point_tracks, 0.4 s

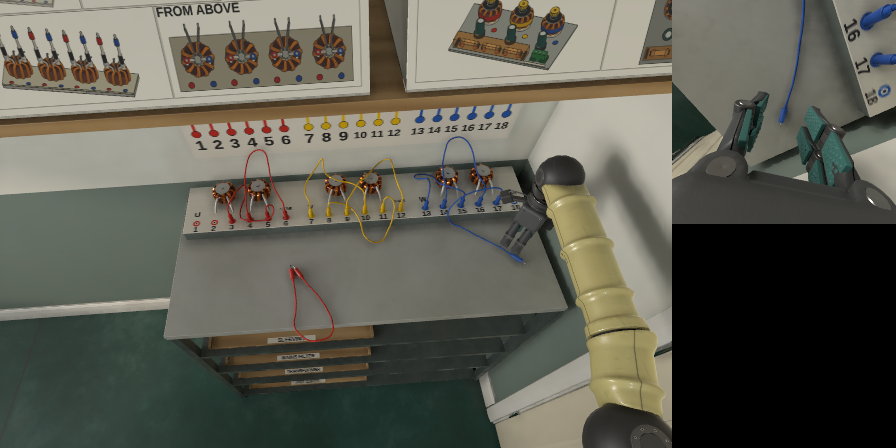R 454 31 1005, 1 55 84, 68 -62 39, 50. Base. Camera 965, -3 -54 -84
0: (536.5, 207.7, 0.904)
1: (509.9, 244.5, 0.991)
2: (524.0, 226.8, 1.018)
base: (0.000, 0.000, 0.000)

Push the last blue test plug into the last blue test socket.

0: (529.4, 216.4, 0.938)
1: (505.9, 252.2, 1.023)
2: (517.2, 233.5, 1.053)
